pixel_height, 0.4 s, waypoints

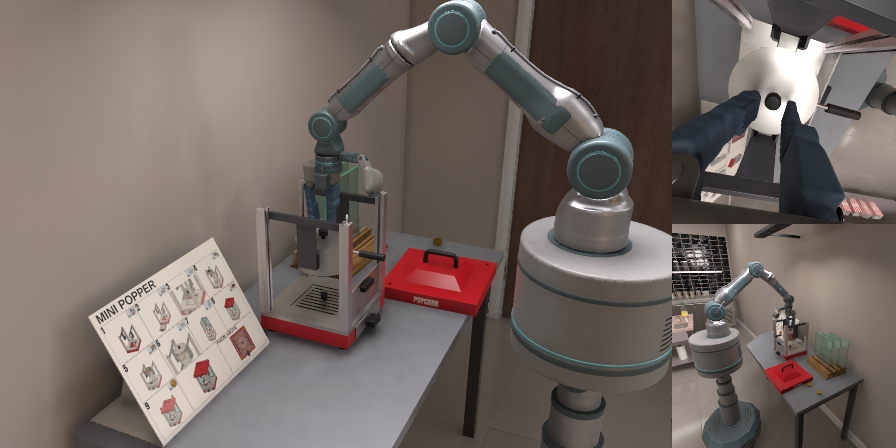R -18 670 1607, 1 100 1, 90 0 -44, 30. Base. Camera 959, 0 39 92, 100 0 0

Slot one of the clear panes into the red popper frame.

R329197346499548500499 B500500500
